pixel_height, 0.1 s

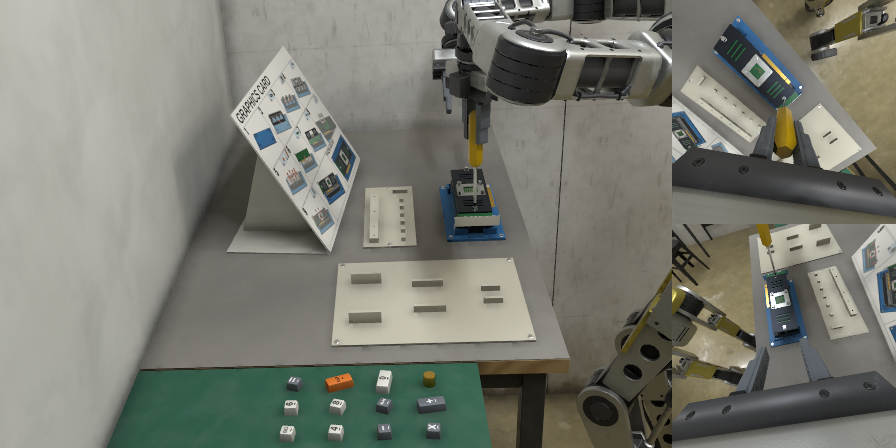R 217 568 1577, -3 71 -71, -100 0 4, 44. L 204 526 1317, 0 100 0, 49 0 -87, 22. Base. Camera 722, -3 46 89, 100 7 0

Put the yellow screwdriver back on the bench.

R462105154 L475129203500500501479 B500500500
